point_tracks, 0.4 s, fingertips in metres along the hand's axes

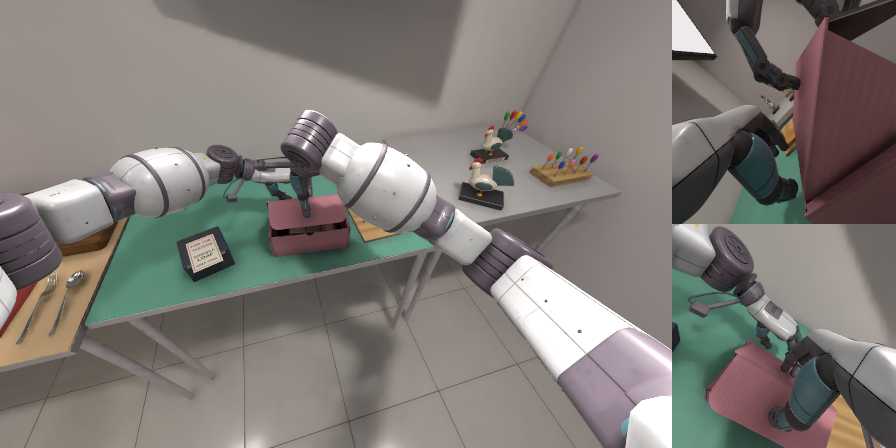R -85 -63 696, 1 73 68, -16 -67 72, 65, tips 21 15 153, 29 100 155, 6 101 154. L -133 -104 861, 37 40 84, -90 38 21, 51, tips 21 -22 153, 30 -93 155, 6 -93 155. Base. Head -8 46. Camera 635, 0 -70 -72
0: (299.2, 160.9, 0.614)
1: (305.2, 209.9, 0.665)
2: (302.9, 191.2, 0.727)
3 thumb: (0.021, 0.015, 0.153)
4 index: (0.029, 0.100, 0.155)
5 middle: (0.006, 0.101, 0.154)
10: (276.1, 172.4, 0.761)
11: (287.0, 196.7, 0.869)
12: (305.0, 188.3, 0.854)
13 thumb: (0.021, -0.022, 0.153)
14 index: (0.030, -0.093, 0.155)
15 middle: (0.006, -0.093, 0.155)
base: (0.000, 0.000, 0.000)
head: (-0.139, 0.799)

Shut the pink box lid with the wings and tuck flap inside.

0: (301.4, 175.9, 0.604)
1: (305.8, 214.4, 0.692)
2: (303.2, 192.9, 0.726)
3 thumb: (0.022, 0.023, 0.153)
4 index: (0.029, 0.094, 0.155)
5 middle: (0.006, 0.095, 0.154)
10: (277.6, 182.2, 0.773)
11: (288.5, 204.9, 0.881)
12: (306.2, 196.7, 0.866)
14 index: (0.030, -0.094, 0.155)
head: (-0.138, 0.799)
